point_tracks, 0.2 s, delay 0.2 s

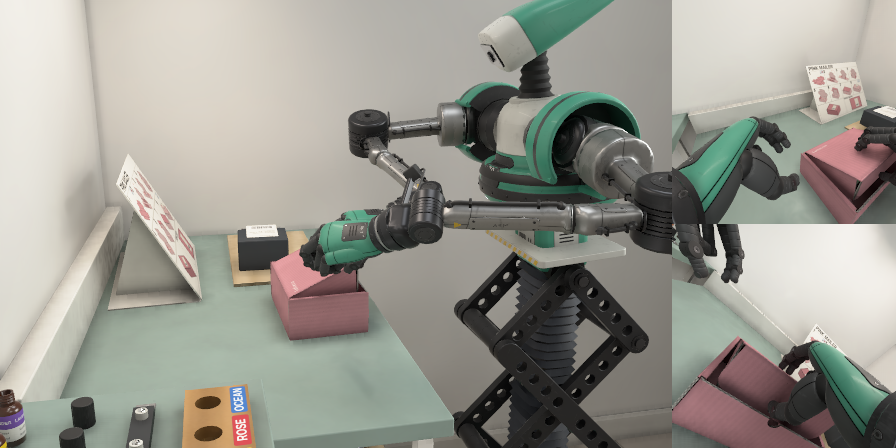R 5 72 1314, -53 83 19, -83 -46 -32, 49, tips 15 15 125, 23 79 125, 6 79 125, -10 42 60, -22 41 53. L -6 67 1113, -20 58 79, 97 22 8, 40, tips 16 -19 124, 24 -74 125, 6 -74 125, -10 -40 66, -22 -39 60. Base. Camera 1377, -1 -97 -25
0: (370.2, 209.2, 1.292)
1: (351.8, 267.1, 1.325)
2: (322.9, 251.8, 1.303)
3: (0.015, 0.015, 0.125)
4: (0.023, 0.079, 0.125)
5: (0.006, 0.079, 0.125)
6: (-0.010, 0.042, 0.060)
7: (-0.022, 0.041, 0.053)
10: (346.2, 221.2, 1.018)
11: (348.7, 266.5, 1.116)
12: (313.9, 258.9, 1.111)
13: (0.016, -0.019, 0.124)
14: (0.024, -0.074, 0.125)
15: (0.006, -0.074, 0.125)
16: (-0.010, -0.040, 0.066)
17: (-0.022, -0.039, 0.060)
base: (0.000, 0.000, 0.000)

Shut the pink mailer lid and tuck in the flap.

0: (364.2, 205.9, 1.291)
1: (356.5, 266.2, 1.325)
2: (324.4, 255.6, 1.304)
3: (0.015, 0.015, 0.124)
4: (0.023, 0.082, 0.125)
5: (0.006, 0.081, 0.125)
6: (-0.010, 0.042, 0.059)
7: (-0.021, 0.040, 0.054)
10: (345.9, 221.4, 1.018)
11: (348.3, 266.6, 1.116)
12: (313.7, 259.1, 1.111)
13: (0.015, -0.019, 0.124)
17: (-0.021, -0.039, 0.059)
